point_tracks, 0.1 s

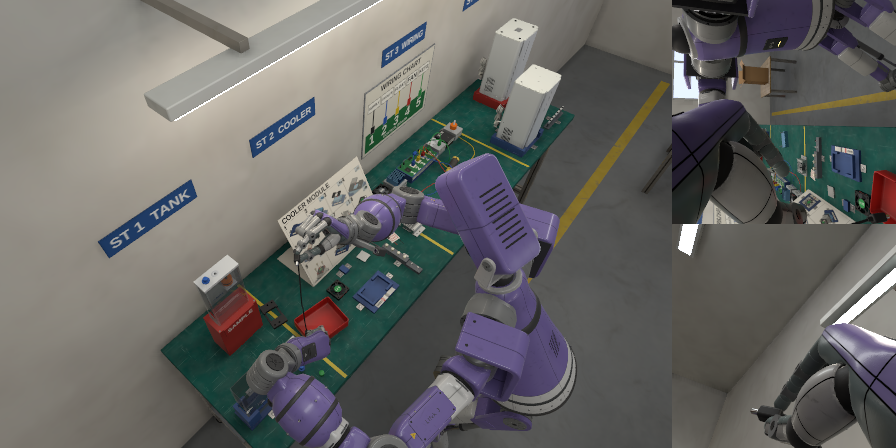R -71 57 918, -66 59 -47, -16 -72 -67, 2, tips 17 34 125, 16 57 126, 6 45 63, -10 43 56. L -60 287 1149, -12 -9 99, -98 14 -11, 17, tips 15 -25 125, 15 -69 126, 7 -44 74, -10 -41 66. Base. Camera 1454, -1 -63 -78
0: (338.8, 216.7, 0.975)
1: (300.6, 255.2, 0.926)
2: (298.2, 247.8, 0.911)
3: (0.017, 0.034, 0.125)
4: (0.016, 0.057, 0.126)
5: (0.006, 0.045, 0.063)
6: (-0.010, 0.043, 0.056)
10: (314.6, 355.6, 1.031)
11: (303.6, 338.7, 1.147)
12: (318.2, 336.2, 1.151)
13: (0.015, -0.025, 0.125)
14: (0.015, -0.069, 0.126)
15: (0.007, -0.044, 0.074)
16: (-0.010, -0.041, 0.066)
base: (0.000, 0.000, 0.000)

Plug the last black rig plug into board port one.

0: (338.9, 205.7, 0.947)
1: (299.3, 244.2, 0.897)
2: (297.0, 237.1, 0.884)
3: (0.017, 0.041, 0.123)
4: (0.017, 0.050, 0.123)
5: (0.006, 0.045, 0.064)
10: (314.7, 355.6, 1.030)
11: (303.6, 338.7, 1.147)
12: (318.2, 336.2, 1.151)
13: (0.016, -0.024, 0.125)
14: (0.015, -0.070, 0.126)
16: (-0.011, -0.040, 0.067)
